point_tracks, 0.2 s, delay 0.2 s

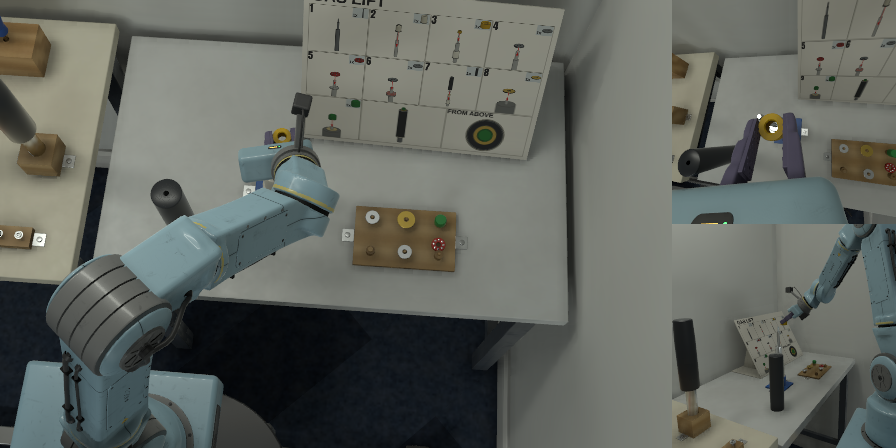R -68 -131 1244, -12 -54 83, 99 -14 5, 26. Camera 1415, 0 -33 -95
0: (296.1, 175.2, 1.144)
1: (274.5, 137.6, 1.243)
2: (305.0, 133.4, 1.245)

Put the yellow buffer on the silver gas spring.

0: (284.3, 166.5, 1.149)
1: (271.3, 128.1, 1.248)
2: (284.6, 126.1, 1.249)
